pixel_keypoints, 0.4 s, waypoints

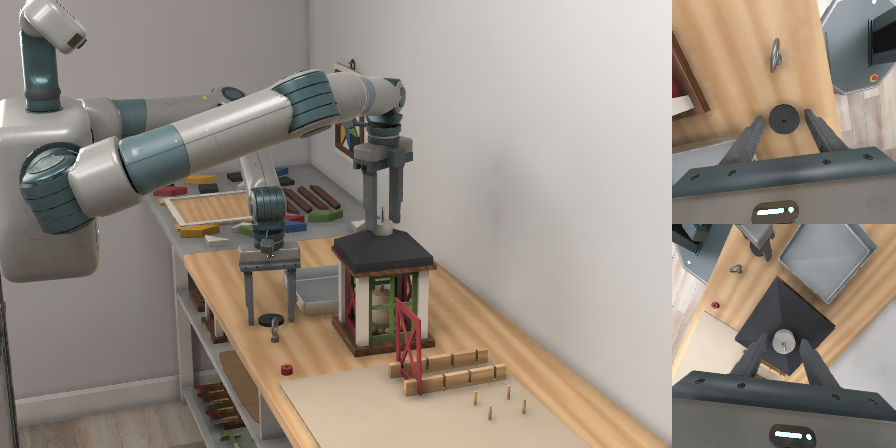R 96 -7 2124, 1 95 31, 70 -23 67, 61. L -142 204 2272, 1 95 31, -99 6 -16, 76. Base. Camera 918, -1 -95 -31

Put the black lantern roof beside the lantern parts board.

R546414501532505501559492501 L433561500 B500500500
